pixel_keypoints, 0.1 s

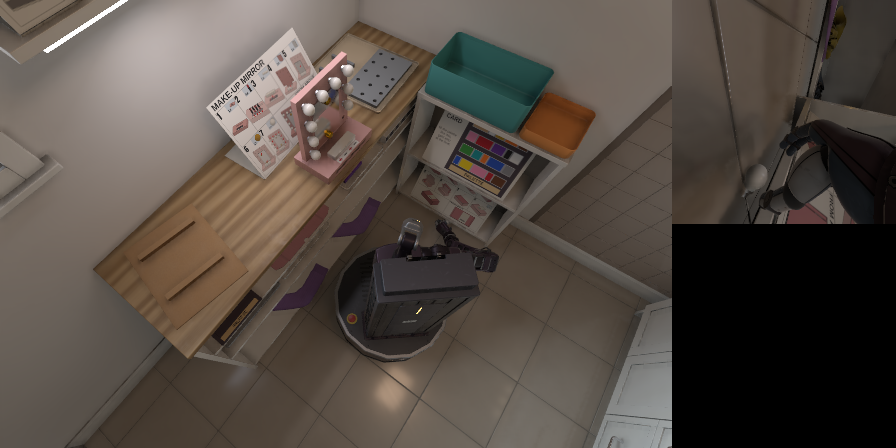R 610 8 1928, 51 -37 78, -81 -52 28, 57, tips 13 5 105, 20 75 105, 5 74 105, -8 34 56, -18 32 51. Base. Camera 1817, -4 -43 -90

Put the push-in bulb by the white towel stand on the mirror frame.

R601513503612505504602496501t500500500i500499500m500499500r500500500l500500500
